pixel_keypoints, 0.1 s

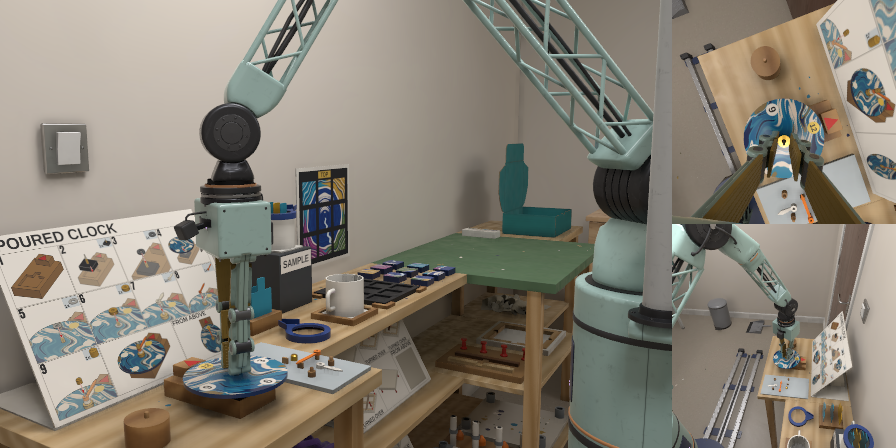R -155 202 971, 1 99 14, -48 -12 87, 22. Camera 1212, -1 -99 -14

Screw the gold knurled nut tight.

R397580500405702495394686505
